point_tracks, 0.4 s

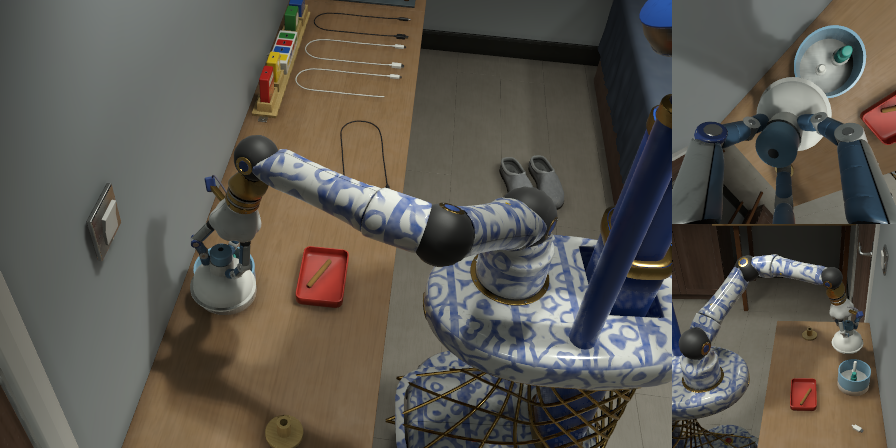R -209 68 1394, -32 70 64, 94 13 33, 38, tips 0 -28 146, 22 13 146, -24 13 146. Base. Camera 1257, 2 -70 -71
0: (236.7, 213.8, 1.317)
1: (205.8, 258.0, 1.384)
2: (236.8, 261.5, 1.403)
3: (0.000, -0.028, 0.146)
4: (0.022, 0.013, 0.146)
5: (-0.024, 0.013, 0.146)
base: (0.000, 0.000, 0.000)

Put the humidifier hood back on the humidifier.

0: (235.6, 186.6, 1.378)
1: (209.7, 227.2, 1.454)
2: (231.5, 232.3, 1.464)
3: (0.000, -0.014, 0.140)
4: (0.002, 0.004, 0.136)
5: (-0.005, 0.003, 0.136)
